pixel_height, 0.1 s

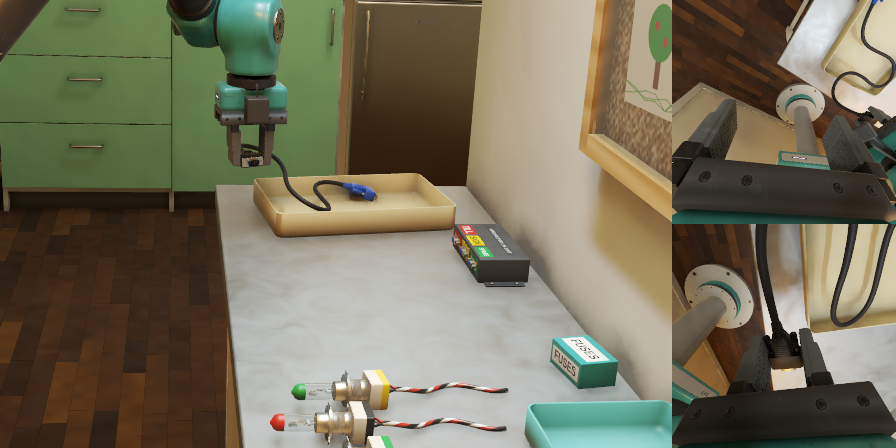R -105 428 1562, 0 100 0, 96 0 29, 33. L -152 287 1788, 0 100 0, 49 0 -87, 94. Camera 545, 1 32 95, 100 -5 0

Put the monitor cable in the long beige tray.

R262162104500500500467 L232030258
